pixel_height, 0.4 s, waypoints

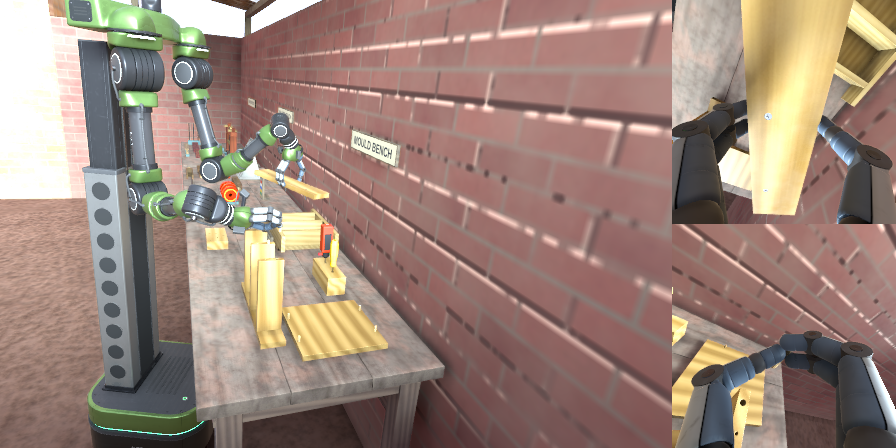R -121 389 1144, 98 10 17, 19 -66 -73, 0, tips 0 -7 129, 12 5 129, -12 8 131. L -153 396 1697, -3 100 2, 73 1 69, 68, tips 0 43 145, 12 -43 146, -12 -43 146. Base. Camera 745, 3 31 95, 100 -8 0

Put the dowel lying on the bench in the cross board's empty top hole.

R279236316500499500500t500502499i500500500m500495497 L289180350500500500485t500464492i500531492m500531494 B500500500
